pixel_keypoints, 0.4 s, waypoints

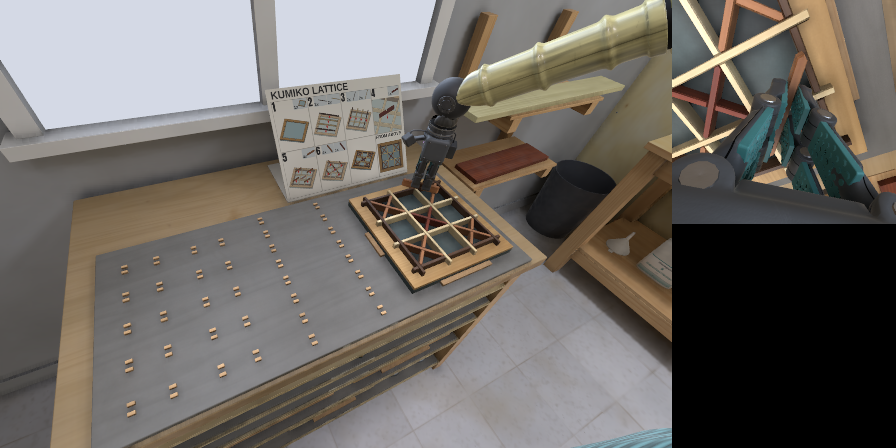R 234 -116 854, -9 69 72, 26 -68 69, 7. Base. Camera 621, 8 -69 -72

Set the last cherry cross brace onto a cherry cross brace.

R614383539600441539601434532 B500500500
